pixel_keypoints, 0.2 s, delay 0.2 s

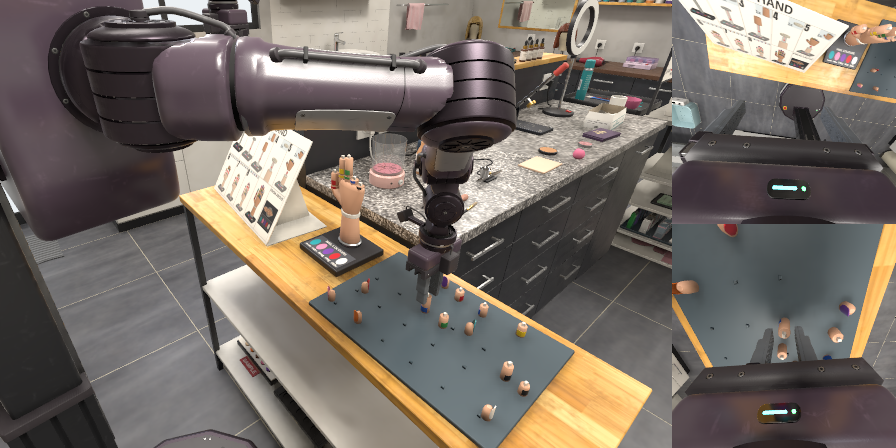R 189 142 824, -1 87 50, 76 -32 57, 30. L -243 -359 923, -1 86 50, 71 36 -61, 110. Base. Camera 1437, 1 -86 -51

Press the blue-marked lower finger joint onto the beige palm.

R596548519582626519596611518 L388179500 B500500500
